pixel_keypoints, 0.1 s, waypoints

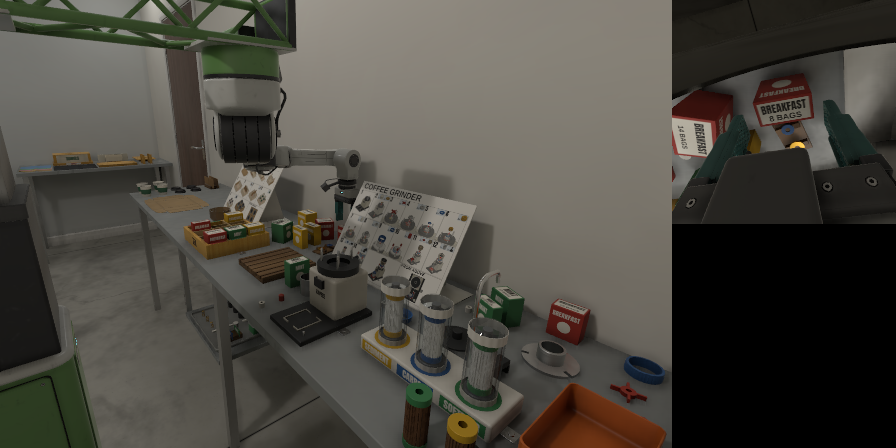R 39 -15 1326, -1 95 30, 58 25 -78, 80. Base. Camera 483, 1 -95 -30

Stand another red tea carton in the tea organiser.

R510452504502495504518504504 B500500500
